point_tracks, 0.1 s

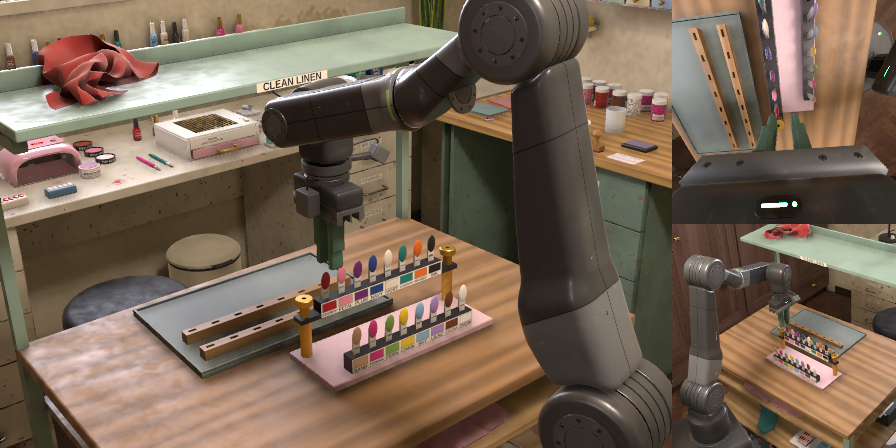R -9 48 1244, 3 92 40, 58 31 -75, 19. Base. Camera 706, -3 -92 -39
0: (326.2, 179.2, 1.196)
1: (321.1, 251.7, 1.258)
2: (336.6, 260.7, 1.229)
base: (0.000, 0.000, 0.000)

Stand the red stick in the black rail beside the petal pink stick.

0: (341.1, 176.7, 1.163)
1: (329.0, 247.8, 1.237)
2: (358.1, 264.4, 1.184)
